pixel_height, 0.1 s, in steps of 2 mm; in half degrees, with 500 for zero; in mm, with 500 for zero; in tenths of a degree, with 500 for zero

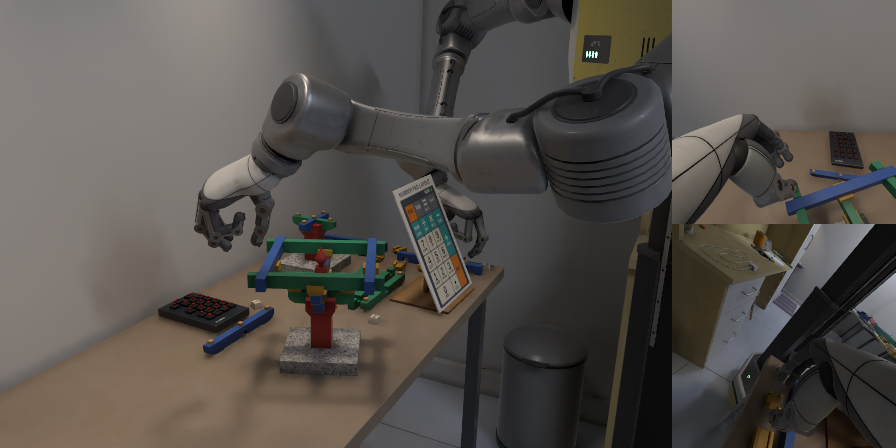R 276 468 1355, 0 100 0, 84 0 -54, 40, tips 14 23 134, 25 79 136, 7 79 136, -11 43 71. L -134 281 862, 3 92 38, 100 -4 0, 25, tips 15 -30 134, 26 -71 136, 7 -72 136, -11 -43 71. Base. Camera 1288, 0 29 96, 100 0 0

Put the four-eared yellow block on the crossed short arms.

R459251405500500500499t500500500i500500500m500500500r500500500 L240236504500500500501t500501500i500500500m500500500r500500500 B500500500
